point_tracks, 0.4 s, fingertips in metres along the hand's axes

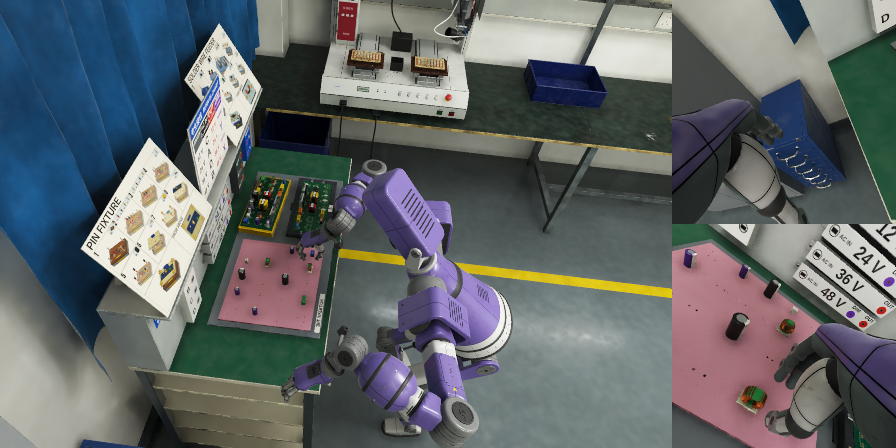R -94 122 1798, -6 68 73, -99 -12 3, 34, tips 15 23 124, 24 71 126, 7 71 125, -10 40 66. L -79 447 1330, -6 67 74, 98 -10 17, 96, tips 15 12 123, 21 -106 124, 4 -106 125, -13 -107 122. Base. Camera 1480, 6 -68 -73
0: (310.4, 234.4, 1.710)
1: (316.9, 256.6, 1.797)
2: (302.6, 254.8, 1.799)
3 thumb: (0.015, 0.023, 0.124)
4 index: (0.024, 0.071, 0.126)
5 middle: (0.007, 0.071, 0.125)
6 ring: (-0.010, 0.040, 0.066)
10: (307.0, 365.6, 1.241)
11: (327.1, 382.2, 1.340)
12: (285.3, 388.9, 1.320)
13 thumb: (0.015, 0.012, 0.123)
14 index: (0.021, -0.106, 0.124)
15 middle: (0.004, -0.106, 0.125)
16 ring: (-0.013, -0.107, 0.122)
base: (0.000, 0.000, 0.000)

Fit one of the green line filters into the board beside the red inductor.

0: (309.6, 243.0, 1.716)
1: (314.3, 264.5, 1.804)
2: (303.7, 263.2, 1.805)
3 thumb: (0.015, 0.029, 0.124)
4 index: (0.024, 0.061, 0.126)
5 middle: (0.007, 0.064, 0.125)
6 ring: (-0.010, 0.040, 0.065)
